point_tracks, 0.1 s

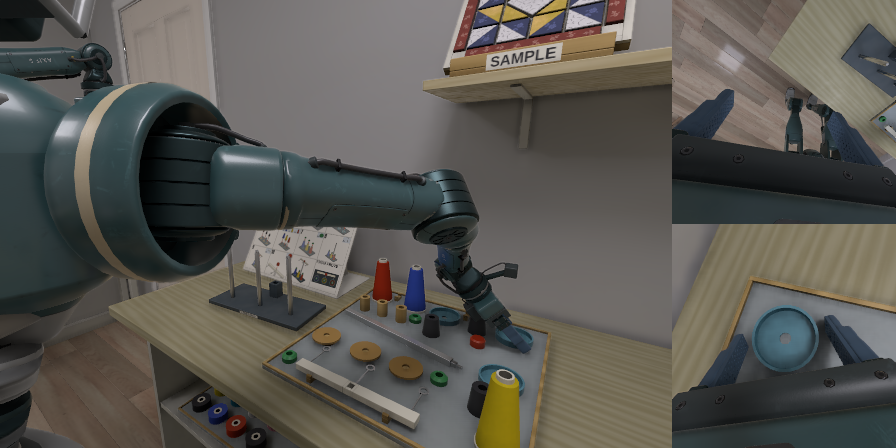R 390 239 714, 67 74 8, -14 23 -96, 90. L -581 -194 828, 1 98 22, 98 3 -19, 110. Base. Camera 1217, -1 -98 -22
0: (477.9, 292.5, 0.704)
1: (503.4, 319.0, 0.767)
2: (523.1, 346.8, 0.661)
10: (99.2, 97.1, 0.801)
11: (128.9, 146.7, 0.815)
12: (85.9, 147.3, 0.840)
base: (0.000, 0.000, 0.000)

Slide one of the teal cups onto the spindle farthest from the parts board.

0: (478.0, 292.5, 0.704)
1: (503.9, 319.6, 0.764)
2: (522.5, 346.0, 0.663)
